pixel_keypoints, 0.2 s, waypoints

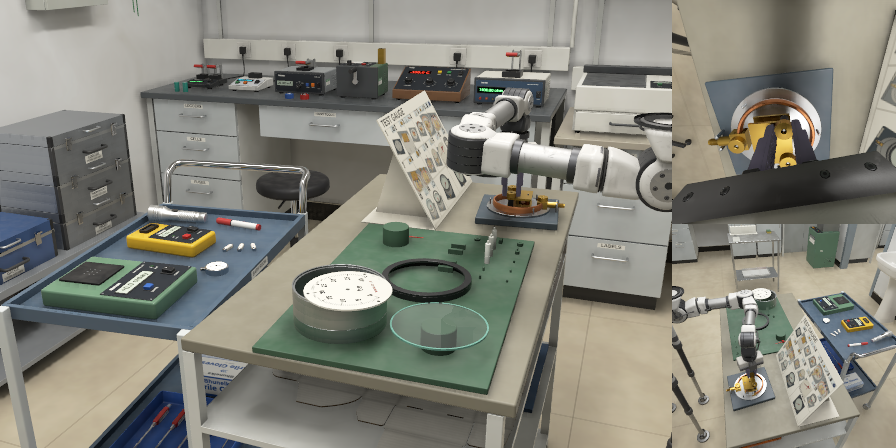R 440 -83 1817, 3 94 34, -98 -3 18, 22. Base. Camera 632, -2 -94 -35

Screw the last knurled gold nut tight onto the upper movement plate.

R676380500685450499662449501 B500500500
